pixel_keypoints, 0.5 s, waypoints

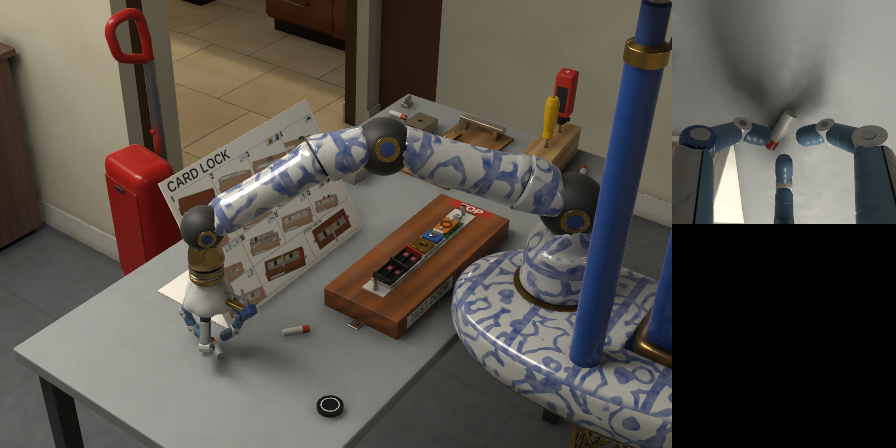R -222 213 1692, -1 82 57, -89 24 -38, 28, tips 0 -22 133, 19 11 133, -19 11 133. Base. Camera 1151, 0 -83 -56

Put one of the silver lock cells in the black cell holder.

R372609506388680505366691506t500502500i499499500m501500500
